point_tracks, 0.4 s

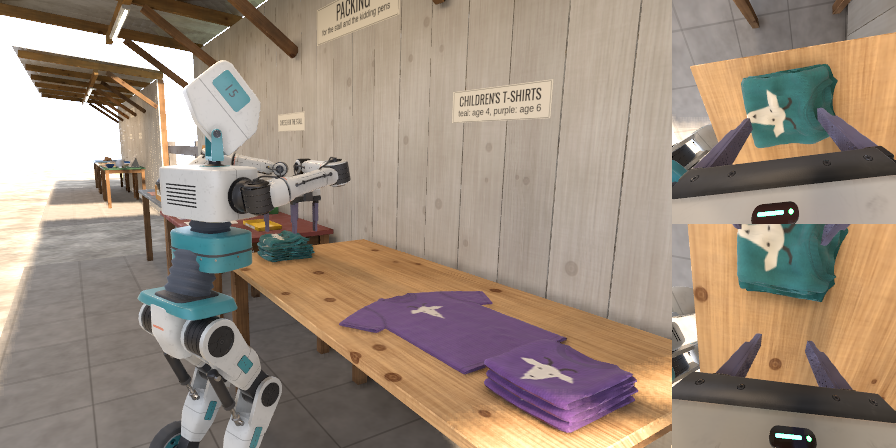R -128 22 1897, 0 98 18, 86 -10 49, 82. L -242 16 2038, -1 99 17, 87 -8 50, 122. Base. Camera 506, 0 -98 -18
0: (303.4, 199.4, 1.875)
1: (292.7, 229.5, 1.871)
2: (314.9, 227.0, 1.922)
10: (280.1, 199.7, 2.018)
11: (295.0, 225.3, 2.074)
12: (265.3, 227.9, 2.003)
base: (0.000, 0.000, 0.000)

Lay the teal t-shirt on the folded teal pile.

0: (302.6, 198.6, 1.915)
1: (296.4, 227.4, 1.924)
2: (308.8, 226.1, 1.953)
10: (282.5, 197.9, 2.053)
11: (291.1, 223.8, 2.090)
12: (274.7, 225.1, 2.050)
